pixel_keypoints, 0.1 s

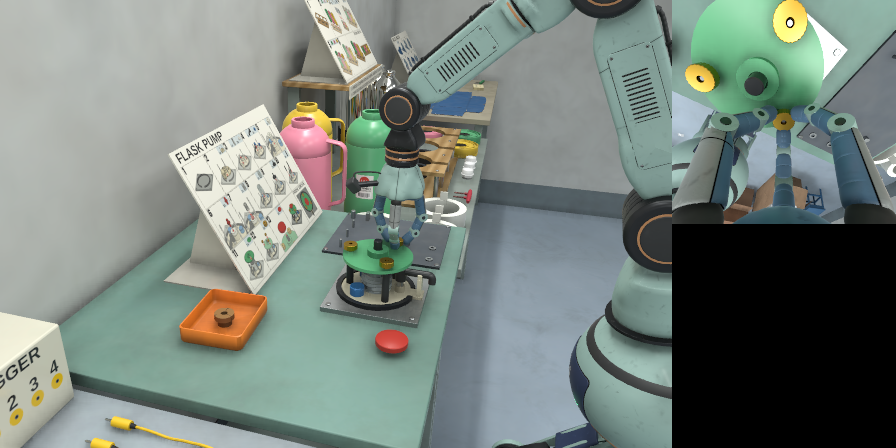R 114 26 1080, -2 91 42, 24 -40 88, 20, tips 0 -18 146, 15 9 146, -17 9 147. Base. Camera 568, 1 -91 -41

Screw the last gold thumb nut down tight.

R564430500555522509563516491t500510495i487496493m512488493 B500500500
